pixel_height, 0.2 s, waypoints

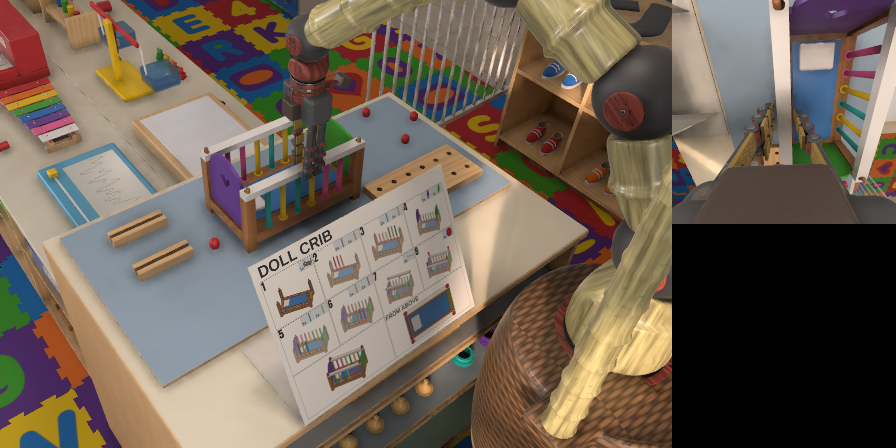R -18 862 1051, -1 100 0, -62 -1 78, 32. Base. Camera 1037, 4 70 71, 100 -5 0

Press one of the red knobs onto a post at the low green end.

R305160180500500500500 B500500500
